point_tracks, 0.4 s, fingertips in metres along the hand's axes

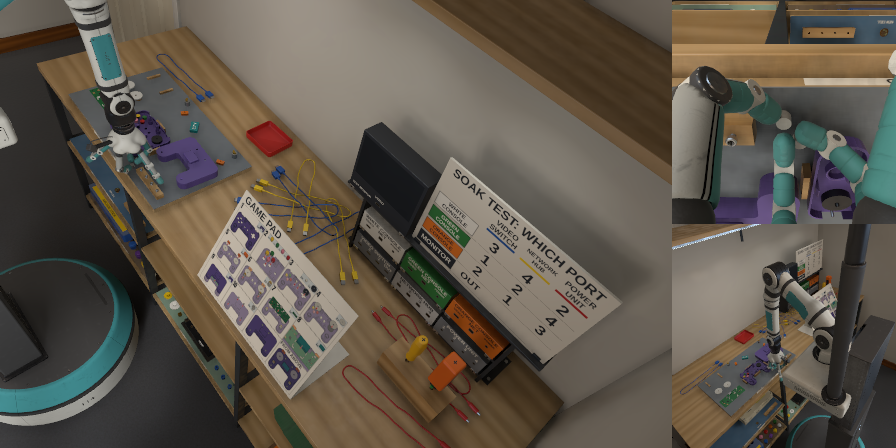R -623 -179 1490, -17 61 78, 24 -74 63, 18, tips 0 -17 133, 113 -37 129, 10 14 133, -10 14 133, -111 -36 131. Base. Camera 1983, 17 -61 -78
0: (124.6, 134.9, 1.397)
1: (127.9, 168.5, 1.478)
2: (134.2, 160.1, 1.502)
3 thumb: (0.000, -0.017, 0.133)
4 index: (0.113, -0.037, 0.129)
5 middle: (0.010, 0.014, 0.133)
6 ring: (-0.010, 0.014, 0.133)
7 little: (-0.111, -0.036, 0.131)
base: (0.000, 0.000, 0.000)

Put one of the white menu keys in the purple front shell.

0: (124.7, 134.9, 1.397)
1: (128.9, 167.2, 1.481)
2: (133.4, 161.4, 1.498)
3 thumb: (0.000, -0.012, 0.133)
5 middle: (0.007, 0.009, 0.133)
6 ring: (-0.007, 0.009, 0.133)
7 little: (-0.113, -0.037, 0.129)
